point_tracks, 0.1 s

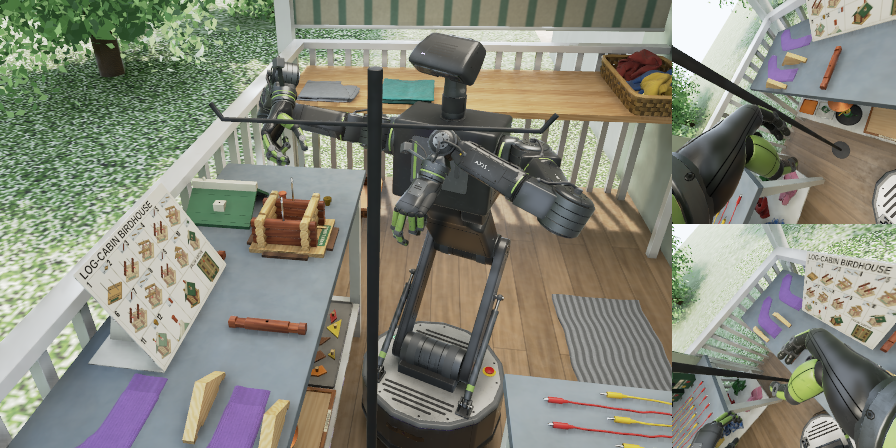R -99 -169 1291, 59 76 -28, -81 57 -14, 37, tips 15 21 124, 23 73 126, 6 73 125, -10 40 66, -21 39 59. L 174 25 1284, 7 87 49, 74 -38 56, 36, tips 15 -22 125, 23 -72 125, 6 -73 126, -10 -40 66, -22 -39 59. Base. Camera 942, -3 -85 -53
0: (264.8, 115.3, 1.324)
1: (302.8, 144.6, 1.295)
2: (283.1, 158.0, 1.287)
3: (0.015, 0.021, 0.124)
4: (0.023, 0.073, 0.126)
5: (0.006, 0.073, 0.125)
6: (-0.010, 0.040, 0.066)
7: (-0.021, 0.039, 0.059)
10: (408.7, 187.5, 1.225)
11: (416.9, 229.0, 1.300)
12: (401.2, 238.3, 1.269)
13: (0.015, -0.022, 0.125)
14: (0.023, -0.072, 0.125)
15: (0.006, -0.073, 0.126)
16: (-0.010, -0.040, 0.066)
17: (-0.022, -0.039, 0.059)
base: (0.000, 0.000, 0.000)

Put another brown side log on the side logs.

0: (249.2, 117.7, 1.345)
1: (287.2, 148.5, 1.329)
2: (267.8, 161.1, 1.317)
5: (0.006, 0.072, 0.125)
6: (-0.010, 0.041, 0.066)
10: (408.7, 187.5, 1.225)
11: (416.9, 229.1, 1.300)
12: (401.1, 238.4, 1.269)
13: (0.015, -0.021, 0.125)
17: (-0.021, -0.039, 0.059)
